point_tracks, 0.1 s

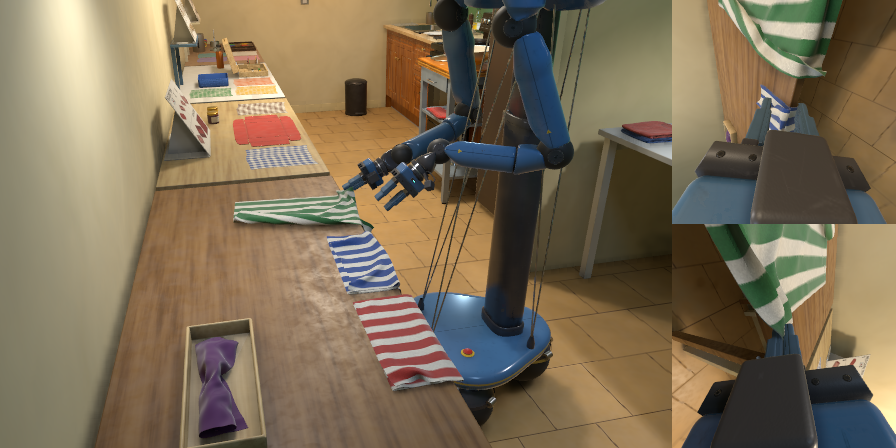R 38 -125 1966, -86 52 4, -48 -75 -45, 5. L 145 -69 1698, -74 66 14, 65 63 44, 36. Base. Camera 1540, -2 -91 -42
0: (375.3, 169.5, 1.960)
1: (347.6, 190.0, 1.971)
2: (344.3, 184.5, 1.960)
10: (412.7, 173.7, 1.681)
11: (388.3, 206.3, 1.710)
12: (377.1, 194.4, 1.686)
base: (0.000, 0.000, 0.000)

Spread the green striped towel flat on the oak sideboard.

0: (375.3, 169.4, 1.960)
1: (347.3, 189.5, 1.970)
2: (344.6, 185.0, 1.961)
